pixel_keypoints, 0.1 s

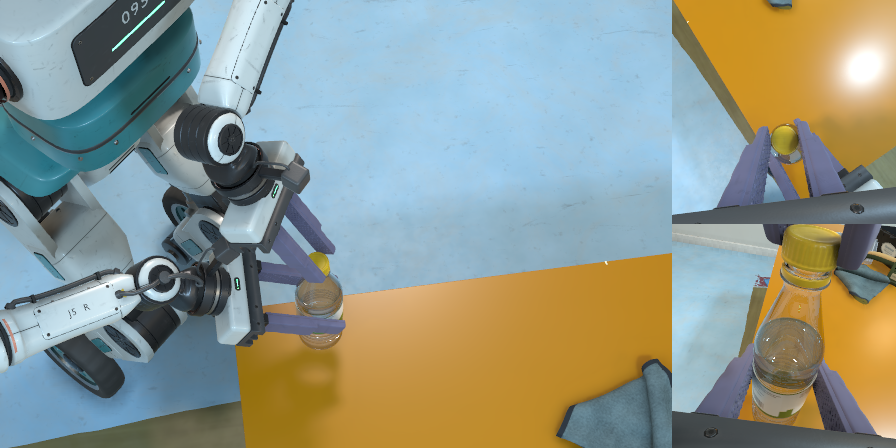R -8 109 1523, 86 13 49, 15 86 -49, 57. L -23 45 1404, 45 55 70, -30 83 -46, 31. Camera 1473, 0 -49 -87

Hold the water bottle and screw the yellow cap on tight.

R415604500489582499497654501 L438464504474572503488533499
